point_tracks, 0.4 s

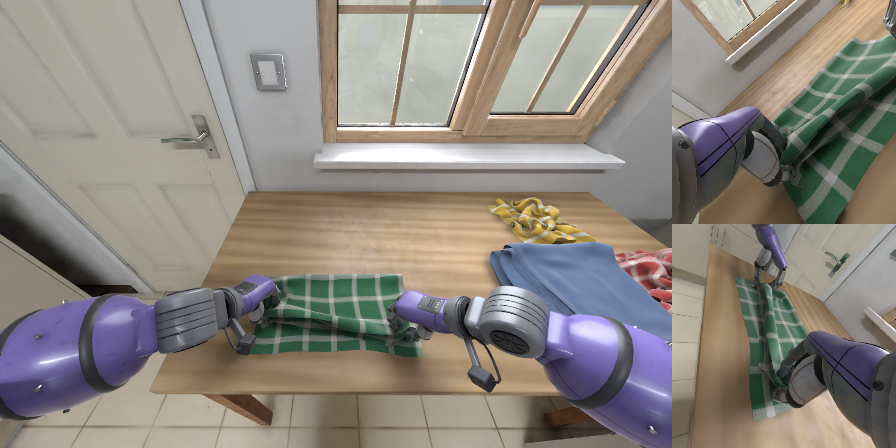R 146 228 480, -3 71 70, -77 -47 44, 14, tips 15 33 124, 22 62 125, 4 62 125, -13 62 122. L -153 199 512, 2 70 71, -32 68 -66, 18, tips 15 -29 124, 21 -62 125, 4 -62 125, -13 -63 121. Base. Head 0 43. Camera 1312, 0 -73 -68
0: (419.7, 304.1, 0.396)
1: (410.4, 335.0, 0.473)
2: (396.2, 324.3, 0.488)
3: (0.015, 0.033, 0.124)
4: (0.022, 0.062, 0.125)
5: (0.004, 0.062, 0.125)
6: (-0.013, 0.062, 0.122)
10: (253.4, 283.1, 0.427)
11: (263.5, 318.0, 0.499)
12: (272.1, 302.4, 0.525)
13: (0.015, -0.029, 0.124)
14: (0.021, -0.062, 0.125)
15: (0.004, -0.062, 0.125)
16: (-0.013, -0.063, 0.121)
base: (0.000, 0.000, 0.000)
head: (0.001, 0.751)

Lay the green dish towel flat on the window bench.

0: (421.5, 305.9, 0.395)
1: (414.9, 339.2, 0.468)
2: (394.8, 323.2, 0.490)
3: (0.015, 0.022, 0.124)
4: (0.022, 0.067, 0.125)
5: (0.004, 0.067, 0.125)
6: (-0.013, 0.067, 0.122)
10: (252.0, 285.5, 0.424)
11: (260.2, 324.1, 0.491)
12: (272.8, 301.2, 0.528)
13: (0.015, -0.017, 0.124)
14: (0.021, -0.069, 0.125)
15: (0.004, -0.069, 0.125)
16: (-0.013, -0.069, 0.121)
